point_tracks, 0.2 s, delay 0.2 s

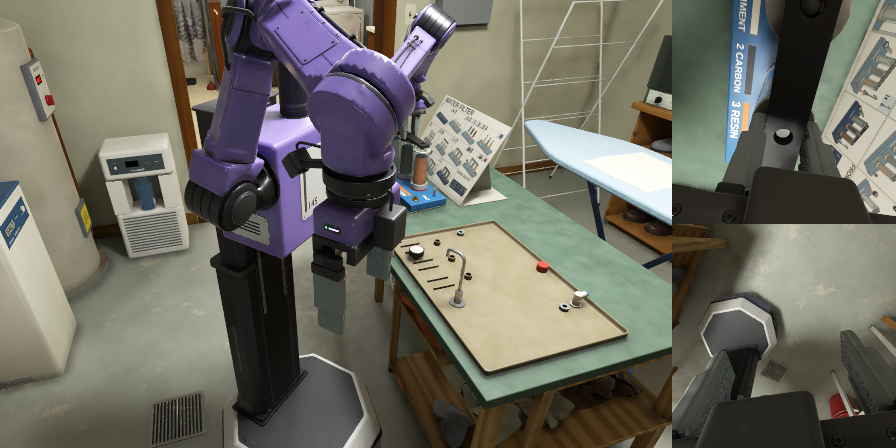R 23 76 495, 1 86 51, -53 44 -72, 94. L 256 -317 1560, 0 86 51, 93 -19 31, 32. Base. Camera 736, -1 -86 -51
0: (357.7, 195.2, 0.433)
1: (379.2, 264.9, 0.536)
2: (328.0, 321.5, 0.453)
10: (410.6, 98.8, 1.499)
11: (414.1, 132.1, 1.568)
12: (401.2, 133.9, 1.552)
base: (0.000, 0.000, 0.000)

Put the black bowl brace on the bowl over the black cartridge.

0: (357.7, 195.5, 0.433)
1: (379.2, 265.2, 0.536)
2: (328.0, 321.9, 0.453)
10: (410.4, 101.4, 1.503)
11: (410.1, 135.1, 1.567)
12: (405.0, 135.8, 1.561)
